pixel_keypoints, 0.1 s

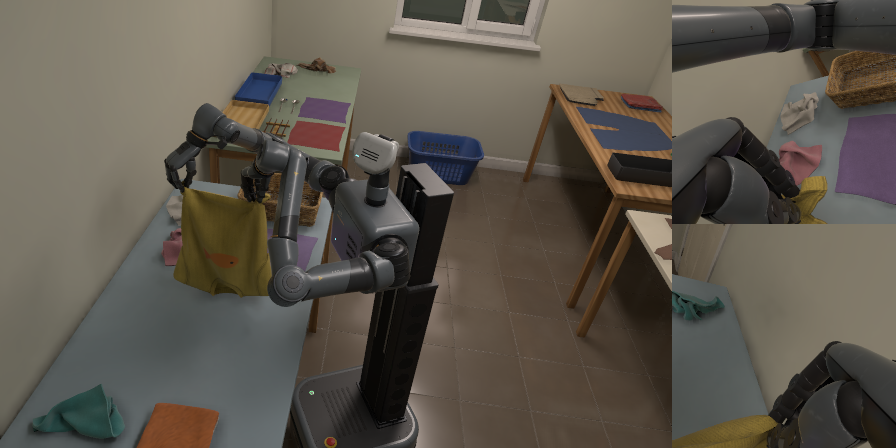R -461 -113 1643, -9 81 58, -81 28 -52, 0, tips 16 37 124, 24 52 124, 6 50 126, -13 47 121. L -232 -82 1634, -8 82 57, 58 51 -64, 0, tips 16 -38 124, 24 -53 125, 6 -52 126, -13 -48 120. Base. Camera 2098, 9 -82 -57

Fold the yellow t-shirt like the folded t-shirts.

R342406497348456497342459497t504530486i499484492m500488494r500500500 L420421497422476497419471497t505468485i499518492m500512494r500500500 B500500500
